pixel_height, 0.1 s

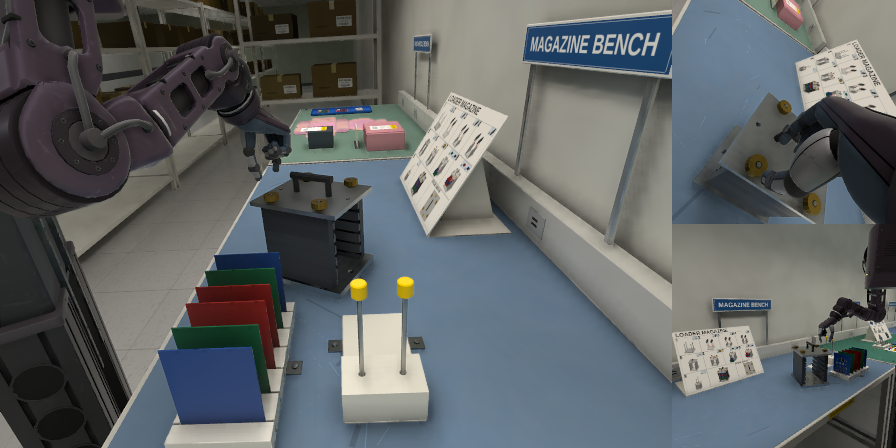R -130 190 634, 1 100 0, 51 -1 86, 20, tips 13 17 104, 13 63 105, 5 37 62, -8 34 56, -18 33 51. Base. Camera 415, -2 43 90, 100 6 0

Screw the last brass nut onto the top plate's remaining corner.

R267171221500455500501t500500500i500500500m500500500r500500500l500500499 B500500500
